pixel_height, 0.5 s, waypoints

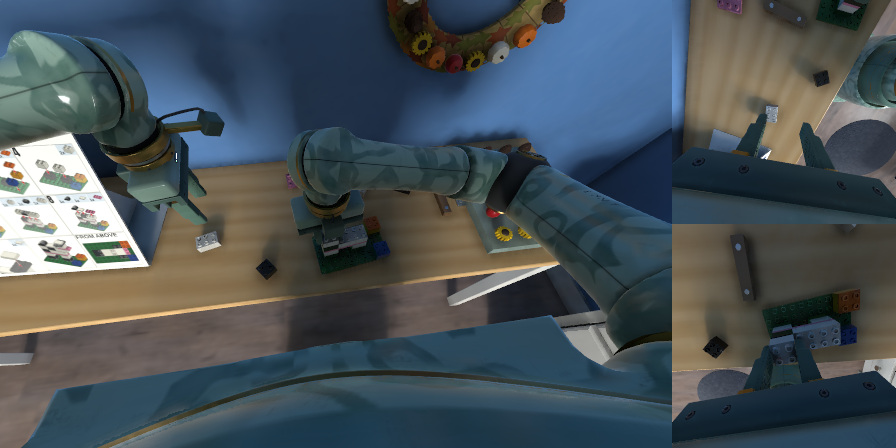R -14 437 209, 0 100 0, 96 1 28, 30. L -236 349 225, 0 100 1, 27 0 -96, 47. Base. Camera 530, 0 88 47, 100 0 0

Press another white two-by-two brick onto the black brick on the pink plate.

R328237079500500499470 L197203181 B500500500
